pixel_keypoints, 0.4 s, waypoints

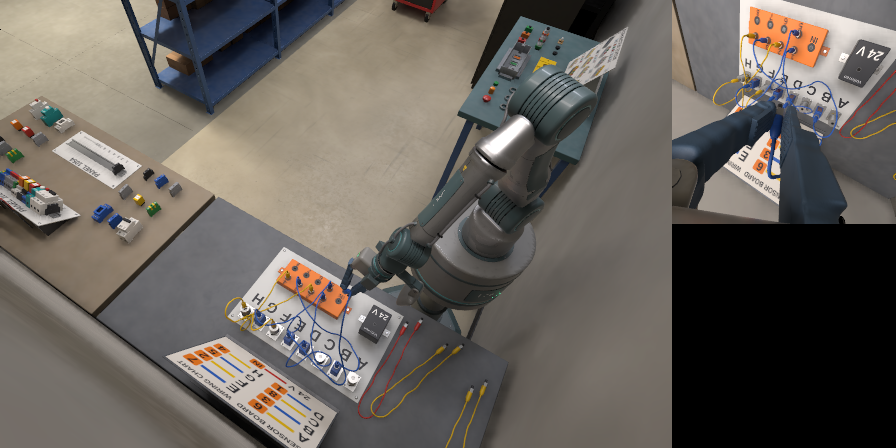R 41 175 1017, -48 49 73, 76 65 5, 12. Base. Camera 1254, 5 -55 -84

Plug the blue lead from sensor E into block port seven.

R505520619483549604488557602 B500500500
